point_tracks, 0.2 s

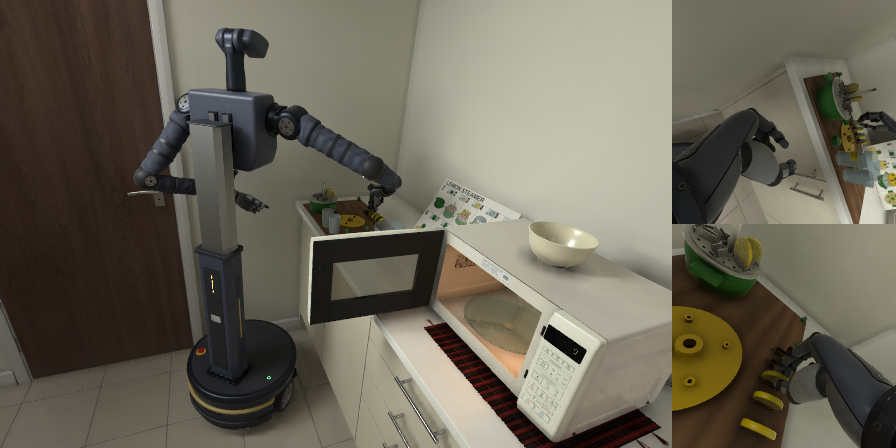R 186 -68 1736, -10 86 50, -36 -50 79, 2, tips 15 38 124, 24 55 125, 6 56 125, -10 40 63, -21 39 57. L -340 -86 1680, 90 37 -23, -19 -16 -97, 10, tips 15 -30 124, 15 -64 125, 6 -44 74, -10 -40 66, -22 -39 59. Base. Camera 701, 6 -91 -41
0: (376.4, 187.1, 1.677)
1: (373.6, 210.4, 1.727)
2: (371.6, 208.3, 1.745)
3: (0.015, 0.038, 0.124)
4: (0.024, 0.055, 0.125)
5: (0.006, 0.056, 0.125)
6: (-0.010, 0.040, 0.063)
7: (-0.021, 0.039, 0.057)
10: (242.9, 196.1, 1.708)
11: (262.7, 204.4, 1.666)
12: (265.1, 205.6, 1.694)
13: (0.015, -0.030, 0.124)
14: (0.015, -0.064, 0.125)
15: (0.006, -0.044, 0.074)
16: (-0.010, -0.040, 0.066)
17: (-0.022, -0.039, 0.059)
base: (0.000, 0.000, 0.000)

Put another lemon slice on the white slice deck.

0: (375.6, 184.1, 1.671)
1: (373.0, 207.3, 1.723)
2: (371.2, 205.5, 1.739)
3: (0.016, 0.050, 0.120)
4: (0.022, 0.048, 0.123)
5: (0.006, 0.051, 0.122)
6: (-0.010, 0.040, 0.060)
7: (-0.020, 0.039, 0.055)
10: (242.9, 196.1, 1.708)
11: (262.6, 204.3, 1.665)
12: (265.0, 205.6, 1.694)
13: (0.015, -0.029, 0.125)
16: (-0.010, -0.040, 0.065)
17: (-0.021, -0.038, 0.059)
